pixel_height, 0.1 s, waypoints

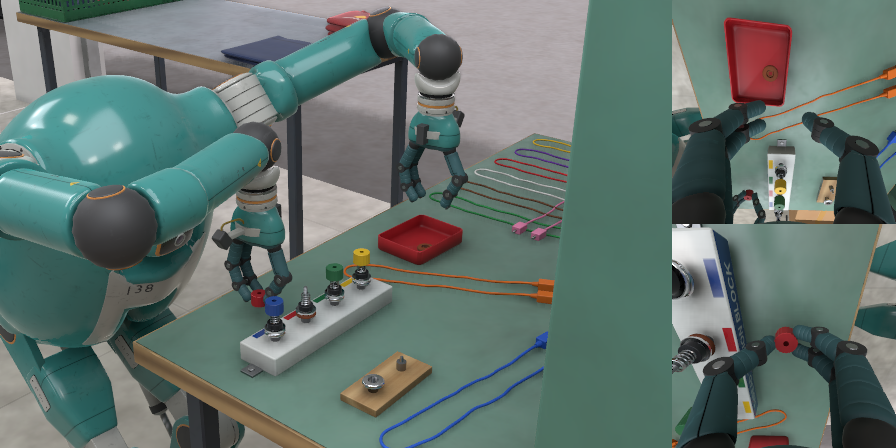R -113 659 1159, 0 100 0, -79 0 61, 16, tips 0 -16 145, 12 18 146, -12 16 146. L 161 578 1346, 0 100 0, 76 0 -65, 40, tips 0 29 145, 12 -28 146, -12 -28 146. Base. Camera 704, 0 42 91, 100 0 0

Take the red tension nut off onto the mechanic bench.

R260305021500504500485t500504499i500495499m500497499 L430194126500500500501t500500500i500501500m500501500 B500500500
